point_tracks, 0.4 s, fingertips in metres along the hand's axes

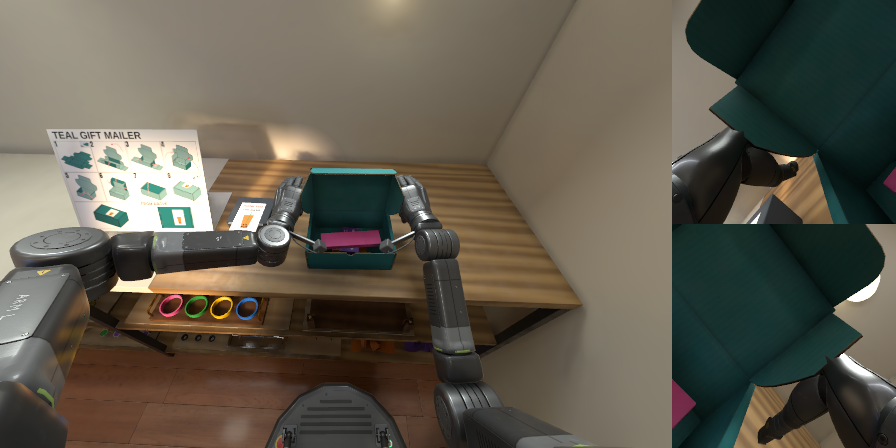R 187 -67 693, 8 -8 99, -27 -96 -6, 96, tips 15 -12 123, 21 106 124, 4 106 125, -13 107 122, -28 104 102. L -112 -65 694, -9 -8 99, -26 96 5, 52, tips 21 -39 125, 21 -106 124, 4 -106 125, -12 -107 121, -27 -102 103. Base. Head 0 45. Camera 1371, 0 -67 -74
0: (407.7, 199.7, 0.573)
1: (403.4, 219.3, 0.696)
2: (393.2, 181.4, 0.689)
3 thumb: (0.015, -0.012, 0.123)
4 index: (0.021, 0.106, 0.124)
5 middle: (0.004, 0.106, 0.125)
6 ring: (-0.013, 0.107, 0.122)
7 little: (-0.028, 0.104, 0.102)
10: (293.9, 200.4, 0.575)
11: (294.2, 212.9, 0.696)
12: (300.5, 189.3, 0.692)
13 thumb: (0.021, -0.039, 0.125)
14 index: (0.021, -0.106, 0.124)
15 middle: (0.004, -0.106, 0.125)
16 ring: (-0.012, -0.107, 0.121)
17 little: (-0.027, -0.102, 0.103)
base: (0.000, 0.000, 0.000)
head: (-0.001, 0.784)

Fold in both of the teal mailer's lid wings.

0: (401.7, 201.0, 0.572)
1: (399.3, 220.6, 0.694)
2: (389.4, 182.5, 0.688)
3 thumb: (0.016, -0.012, 0.123)
10: (300.7, 201.2, 0.572)
11: (299.0, 213.8, 0.693)
12: (305.0, 190.1, 0.689)
14 index: (0.021, -0.105, 0.125)
15 middle: (0.004, -0.106, 0.126)
16 ring: (-0.012, -0.106, 0.121)
17 little: (-0.028, -0.105, 0.102)
head: (-0.004, 0.784)
